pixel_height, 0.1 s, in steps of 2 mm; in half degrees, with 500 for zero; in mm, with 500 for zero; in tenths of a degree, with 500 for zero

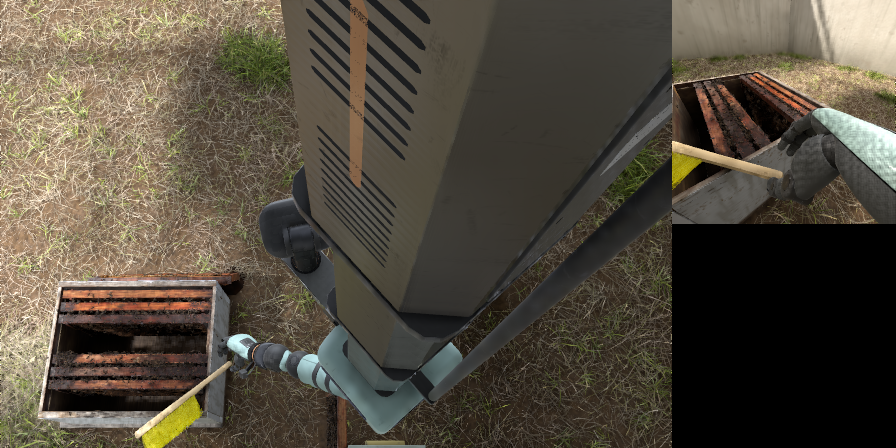R -358 1928 310, -43 85 -31, -58 0 81, 40, tips 15 20 124, 23 74 125, 5 75 125, -13 76 121, -34 76 109. Base. Camera 2261, -2 93 36, 100 2 0

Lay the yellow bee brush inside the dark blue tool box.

R221364166512494485501t500499500i500500500m500499500r500499500l500499500 B500500500
